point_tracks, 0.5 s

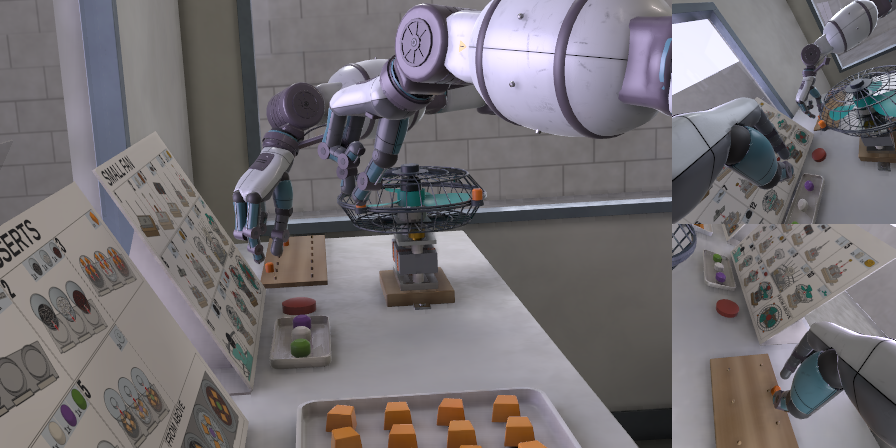R -115 41 1521, 6 98 20, -64 19 -74, 10, tips 22 37 153, 23 81 155, 8 54 92. L 23 -49 1133, -17 88 45, 61 46 -65, 0, tips 21 -44 153, 24 -72 155, 8 -54 93. Base. Camera 386, -5 -98 -20
0: (261.1, 177.0, 1.497)
1: (272.7, 245.5, 1.533)
2: (260.3, 249.3, 1.510)
3: (0.022, 0.037, 0.153)
4: (0.023, 0.081, 0.155)
5: (0.008, 0.054, 0.092)
10: (371.8, 94.0, 1.079)
11: (358.4, 187.4, 1.126)
12: (348.5, 180.6, 1.139)
13: (0.021, -0.044, 0.153)
14: (0.024, -0.072, 0.155)
15: (0.008, -0.054, 0.093)
base: (0.000, 0.000, 0.000)

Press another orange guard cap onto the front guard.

0: (261.8, 188.2, 1.501)
1: (273.2, 256.4, 1.536)
2: (261.2, 260.3, 1.514)
4: (0.023, 0.079, 0.155)
5: (0.008, 0.054, 0.093)
10: (371.4, 94.3, 1.079)
11: (358.1, 187.7, 1.126)
12: (348.2, 180.9, 1.139)
